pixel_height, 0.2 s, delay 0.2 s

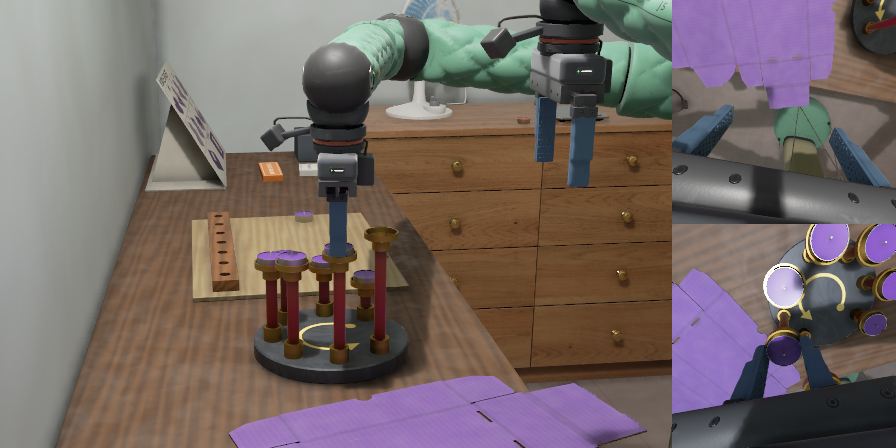R 2 358 1137, 0 100 0, 2 0 100, 36. L 247 224 1000, 0 100 0, -8 0 100, 110. Base. Camera 548, 0 28 96, 100 0 0

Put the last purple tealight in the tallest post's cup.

R337237195500500500520 B500500500
